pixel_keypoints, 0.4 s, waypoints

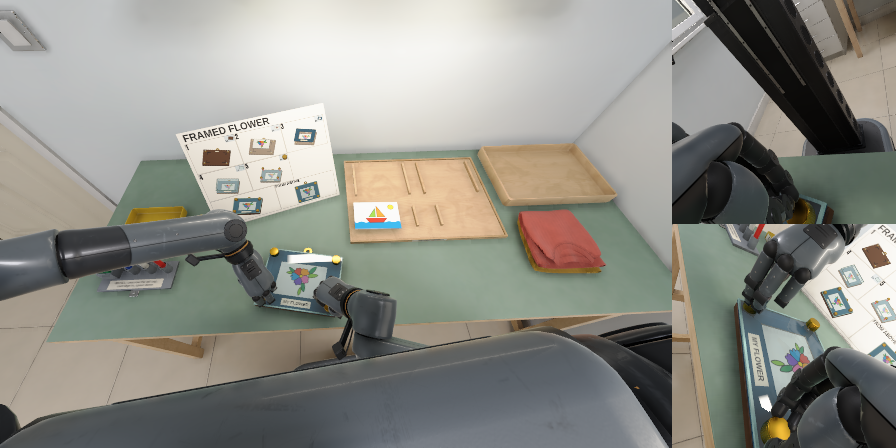R -16 212 657, 0 54 84, -71 -60 38, 16, tips 17 31 123, 25 65 124, 6 62 123, -14 43 56. L -195 187 665, 0 56 83, -66 -63 42, 0, tips 17 -49 119, 24 -56 124, 6 -53 124, -14 -42 56. Base. Head -9 57. Camera 1469, 0 -54 -84

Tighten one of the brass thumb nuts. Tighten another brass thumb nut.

R492599501496625505490616497t501515495i499488496m500495498r500500500 L411580503422602503426609503t501495494i499505498m500504496r500500503 B500500500
